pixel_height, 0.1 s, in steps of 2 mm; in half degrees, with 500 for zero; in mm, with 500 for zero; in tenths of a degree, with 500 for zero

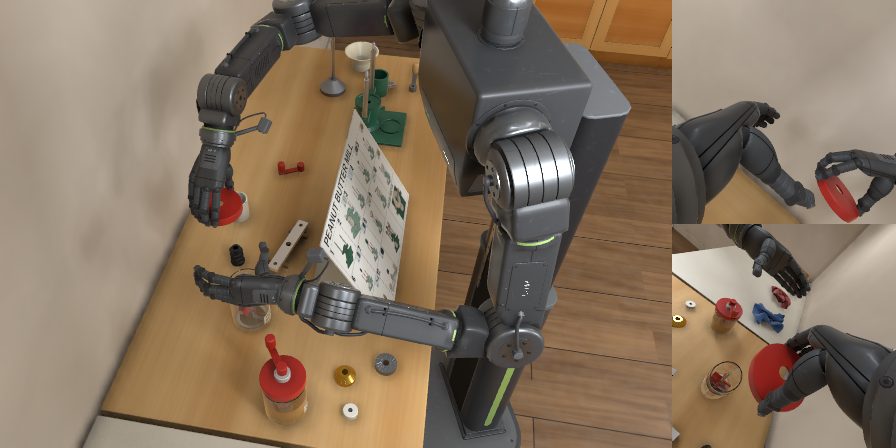R -209 842 799, 0 100 0, -26 0 -97, 79, tips 12 -6 105, 17 85 105, 3 86 105, -10 83 102, -23 81 89. L -172 812 648, -53 12 84, 85 8 52, 81, tips 13 19 98, 18 -98 98, 3 -99 100, -11 -100 96, -23 -96 80. Base. Camera 1972, 0 75 66, 100 0 0

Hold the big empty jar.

R221203565500500500485t500543498i498477502m501485500r502492501l500500500 L242255552502498496500t500502499i500499499m500499500r500500500l499499499 B500500500
